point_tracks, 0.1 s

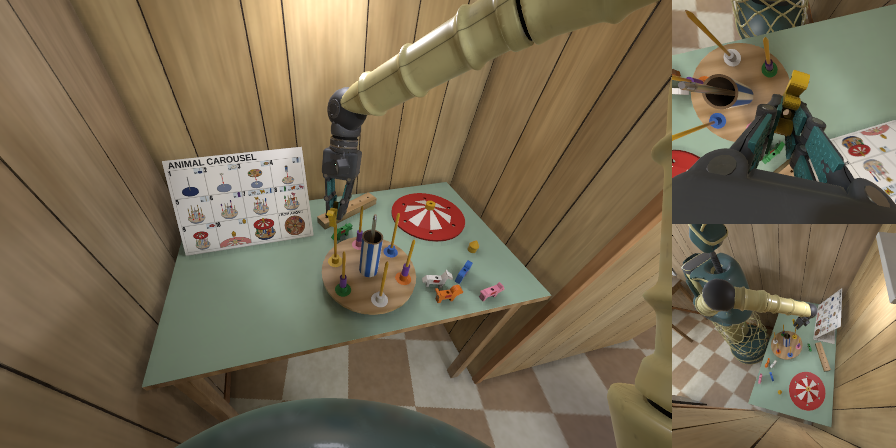R 2 -38 674, -10 90 43, -95 -22 23, 15. Base. Head 3 43. Camera 674, 0 -73 -68
0: (341.0, 160.3, 0.622)
1: (342.5, 209.4, 0.669)
2: (329.1, 206.5, 0.678)
base: (0.000, 0.000, 0.000)
head: (0.047, 0.749)

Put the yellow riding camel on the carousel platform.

0: (340.9, 165.5, 0.630)
1: (339.4, 213.0, 0.680)
2: (331.9, 211.3, 0.684)
head: (0.048, 0.750)
